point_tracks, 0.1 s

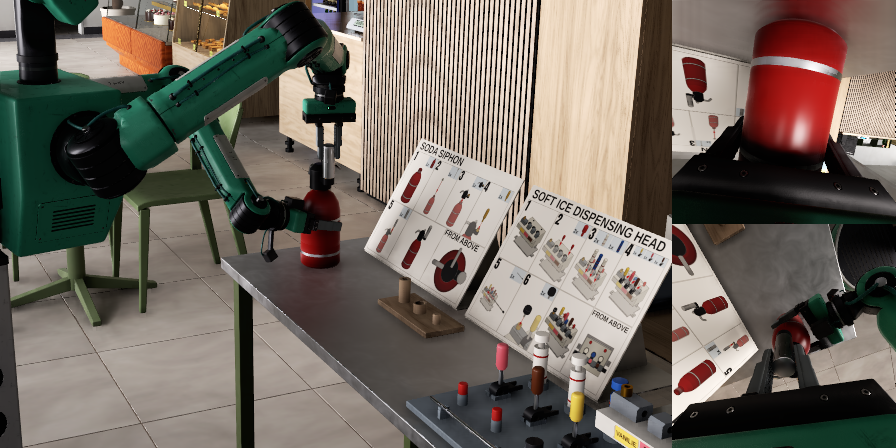R -16 -157 2346, -1 95 30, -98 5 -20, 26. L -29 -7 2444, 76 8 64, -61 -25 75, 89. Base. Camera 1624, 1 -95 -30
0: (328.4, 98.8, 2.310)
1: (338.0, 151.9, 2.351)
2: (317.8, 152.7, 2.341)
10: (281.1, 215.5, 2.367)
11: (308.6, 214.3, 2.485)
12: (336.7, 225.9, 2.403)
base: (0.000, 0.000, 0.000)

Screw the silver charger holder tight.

0: (328.1, 98.7, 2.311)
1: (340.3, 151.8, 2.352)
2: (314.8, 152.8, 2.340)
10: (281.0, 215.5, 2.368)
11: (309.6, 214.8, 2.482)
12: (335.4, 225.1, 2.407)
